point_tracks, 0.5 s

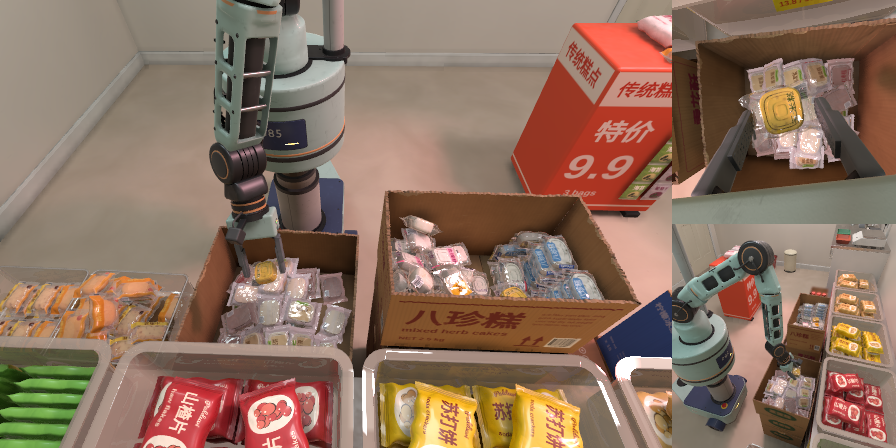R -144 96 713, 12 91 40, -99 12 3, 61. Camera 1338, -1 -64 -77
0: (251.0, 216.0, 0.666)
1: (283.7, 268.0, 0.712)
2: (244.1, 272.6, 0.715)

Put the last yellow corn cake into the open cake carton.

0: (294.1, 181.8, 0.576)
1: (333.7, 238.4, 0.629)
2: (290.1, 248.2, 0.632)
